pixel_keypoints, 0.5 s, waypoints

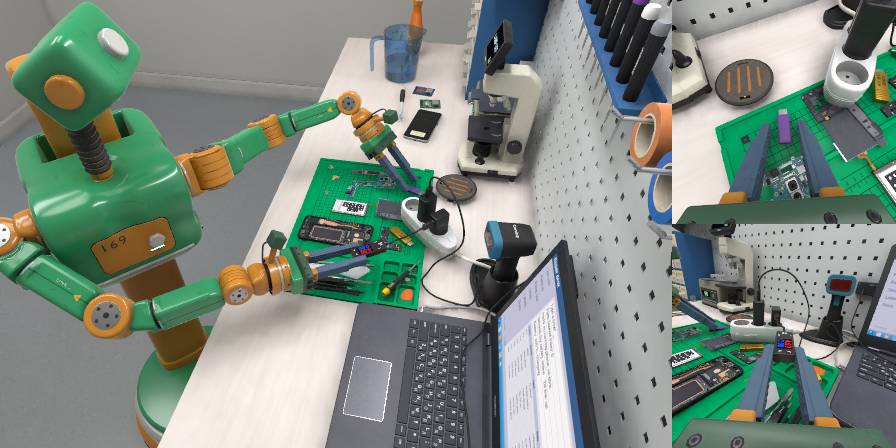R 38 57 897, 93 -21 31, 37 65 -66, 24. L 170 -98 1125, 61 77 18, -57 58 -58, 32. Camera 1514, -3 -71 -70

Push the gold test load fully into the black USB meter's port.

R459567500516539491521550508 L530363461551439460565423458
